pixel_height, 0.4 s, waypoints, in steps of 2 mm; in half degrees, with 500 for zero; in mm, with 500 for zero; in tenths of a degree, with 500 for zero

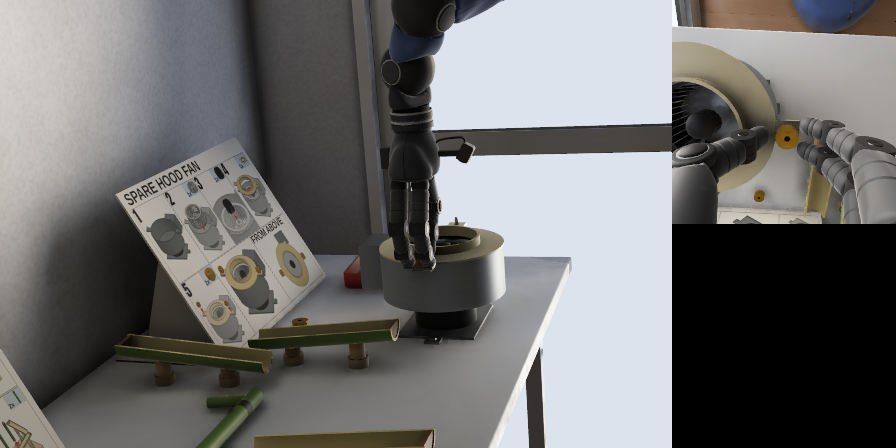R 84 461 1560, 1 100 0, -34 0 -94, 31, tips 0 -27 176, 15 27 178, -15 26 178. Base. Camera 1412, -2 26 97, 100 9 0

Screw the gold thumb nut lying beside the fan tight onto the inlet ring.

R420248476500414500501t500500500i500501500m500501500 B500500500
